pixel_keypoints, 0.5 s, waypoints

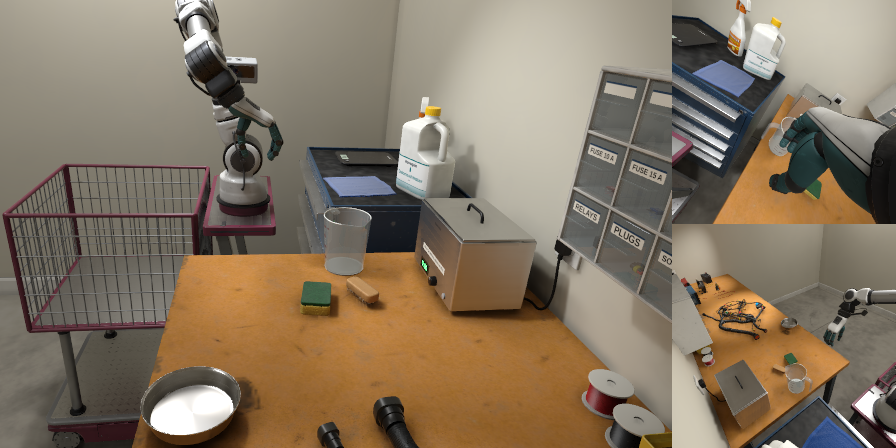R -190 -174 1202, -8 90 44, 99 0 17, 44, tips 14 17 124, 21 77 125, 4 77 126, -12 78 122. Camera 1463, 6 -92 -38

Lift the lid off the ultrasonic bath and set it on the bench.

R506332480487406483517407484t500500500i500501501m500500500r500500500
